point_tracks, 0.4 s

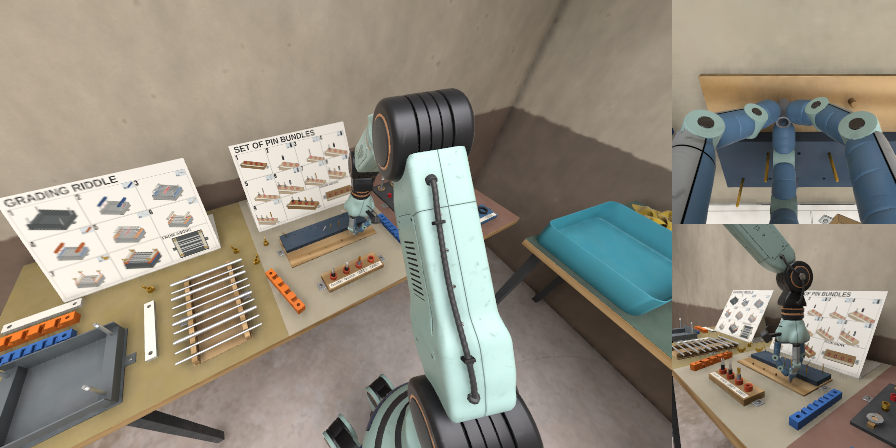R 72 15 833, -1 71 71, -100 -3 2, 7, tips 0 -12 146, 10 5 146, -10 5 146. Base. Camera 638, 0 -71 -71
0: (358.7, 200.5, 0.748)
1: (359.9, 227.6, 0.833)
2: (352.1, 227.4, 0.833)
3: (0.000, -0.012, 0.146)
4: (0.010, 0.005, 0.146)
5: (-0.010, 0.005, 0.146)
base: (0.000, 0.000, 0.000)

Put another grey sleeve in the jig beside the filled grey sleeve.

0: (361.5, 195.4, 0.711)
1: (361.5, 224.2, 0.796)
2: (355.4, 224.0, 0.796)
3: (0.000, -0.007, 0.144)
4: (0.004, 0.002, 0.143)
5: (-0.003, 0.002, 0.142)
